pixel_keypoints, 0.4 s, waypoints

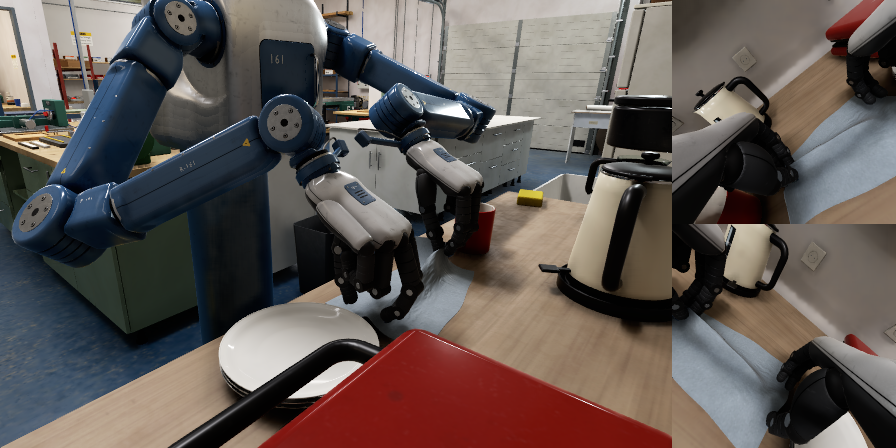R 54 112 620, 0 95 33, 83 19 -53, 51, tips 22 29 177, 34 104 178, 9 99 178, -14 57 94, -31 55 85. L 207 38 787, 5 96 28, -74 -15 66, 0, tips 29 -59 177, 33 -81 177, 11 -69 178, -14 -61 80, -31 -59 73. Camera 344, 0 -95 -32

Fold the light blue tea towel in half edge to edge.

R537497500520603493551619507t500508500i500490500m500494500r500500500l500500500 L609435500602527502613529498t497466485i498513495m496515492r500500500l501500500
